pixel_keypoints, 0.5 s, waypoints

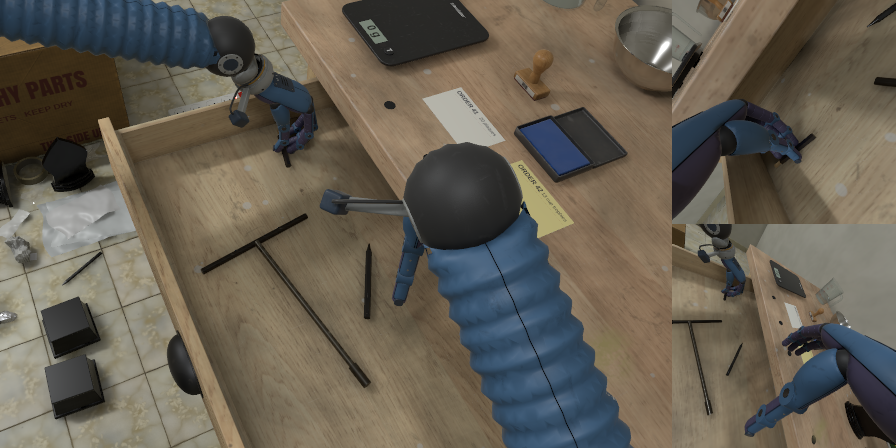R 89 24 705, -10 57 81, 31 -76 58, 116, tips 15 -27 139, 23 111 142, 6 111 142, -11 111 137. L -93 -141 1116, -13 58 80, -96 14 -26, 7, tips 15 -31 144, 23 -53 142, 6 -54 142, -11 -51 137. Camera 852, 10 -57 -81

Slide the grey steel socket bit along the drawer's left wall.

R603429500563604500591463500 L452295509451370514462363512t500495500i499503499m500500500r501500500
